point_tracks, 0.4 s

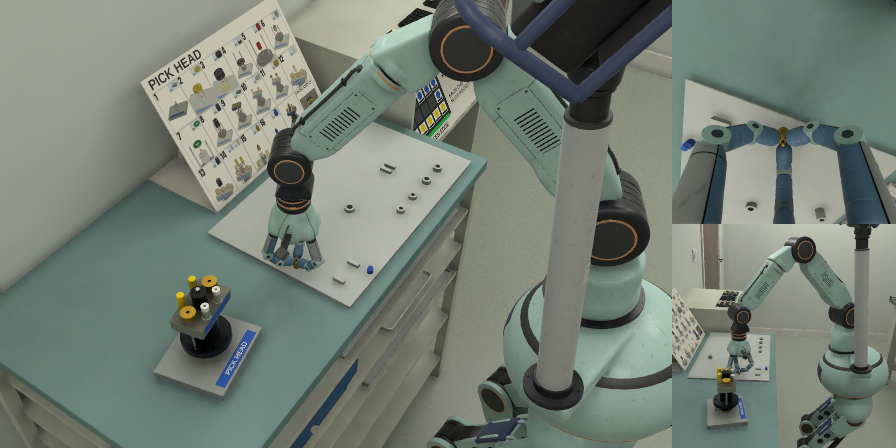R -74 71 1354, -1 71 70, -75 -47 46, 8, tips 0 -13 132, 10 5 132, -10 6 133. Base. Camera 1041, 1 -71 -70
0: (293.3, 214.8, 1.270)
1: (300.7, 265.0, 1.347)
2: (289.6, 257.4, 1.361)
3: (0.000, -0.013, 0.132)
4: (0.010, 0.005, 0.132)
5: (-0.010, 0.006, 0.133)
base: (0.000, 0.000, 0.000)

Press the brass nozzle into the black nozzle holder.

0: (279.7, 199.4, 1.212)
1: (287.5, 251.1, 1.292)
2: (278.5, 246.6, 1.300)
3: (0.000, -0.008, 0.129)
4: (0.004, 0.002, 0.127)
5: (-0.002, 0.001, 0.127)
